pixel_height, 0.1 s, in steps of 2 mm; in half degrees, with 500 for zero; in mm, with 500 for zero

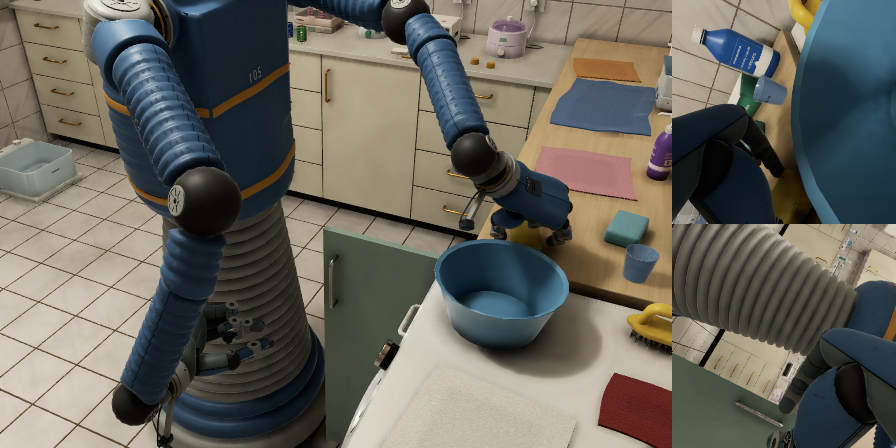R -170 938 1012, 90 14 41, -41 0 91, 14, tips 27 48 198, 28 104 200, 11 71 119, -18 65 106. L 415 760 1130, 10 84 53, -98 0 18, 53, tips 27 -21 198, 26 -129 200, 11 -70 120, -18 -65 107. Camera 1669, 0 54 84, 100 0 0

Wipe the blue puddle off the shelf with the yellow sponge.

R257334365500500500501t500500499i500500500m500500500r500500500 L526236454500500500499t500498500i500502500m500500500r500500500
